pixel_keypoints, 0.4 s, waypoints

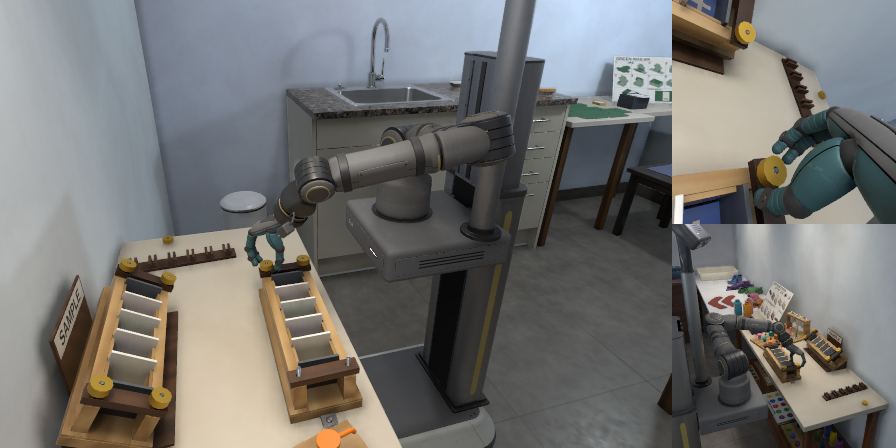R -136 75 861, -1 90 44, -87 -22 44, 35, tips 12 15 104, 21 63 105, 5 63 105. Base. Camera 540, 1 -90 -44

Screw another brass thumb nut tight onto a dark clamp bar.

R426473500440560503421551497t501506500i500495500m500495500 B500500500
